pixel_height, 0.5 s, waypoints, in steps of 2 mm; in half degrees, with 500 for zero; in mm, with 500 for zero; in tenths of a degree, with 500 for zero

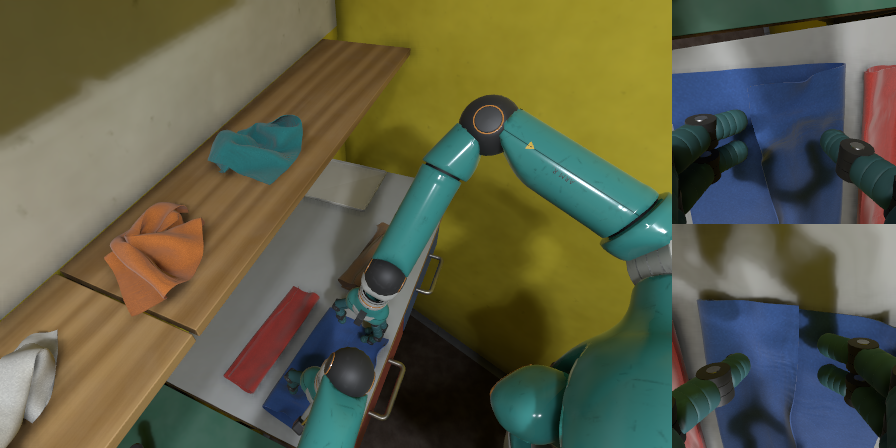R -17 795 460, -26 96 13, 84 29 -46, 45, tips 0 -31 145, 12 30 147, -12 31 147. L -114 781 295, -39 90 17, -71 -42 57, 48, tips 0 33 145, 12 -32 146, -12 -32 146. Base. Camera 1659, -5 71 70, 100 7 0

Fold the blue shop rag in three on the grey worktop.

R348329430487505477501t500499500i500500500m500500500 L306395433486491465499t500500500i500500500m500500500 B500501500
